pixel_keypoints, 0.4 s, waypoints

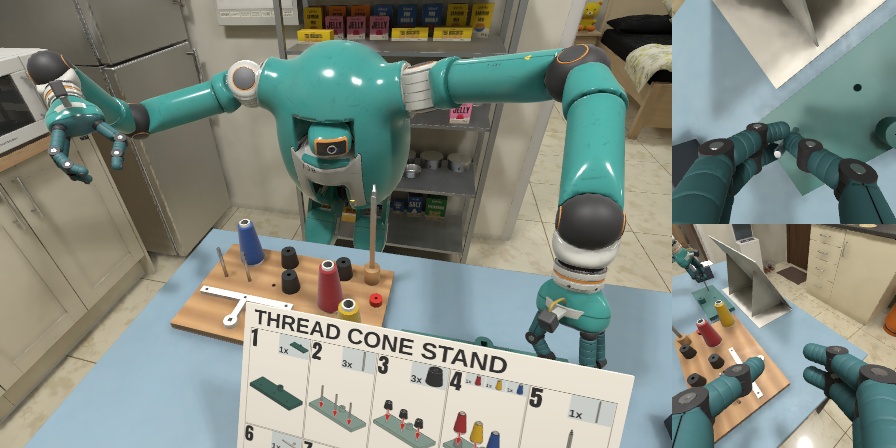R -414 -99 630, 54 81 -23, -79 39 -47, 34, tips 0 -26 146, 12 25 147, -12 25 147. L 330 219 535, 3 95 31, -55 -25 80, 0, tips 0 8 145, 12 -3 144, -12 -9 147. Base. Camera 1409, -4 -80 -60

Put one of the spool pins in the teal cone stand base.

R239338500t500500500i500500500m500500500 L734612500712712503729725496t500504500i500496500m500496500
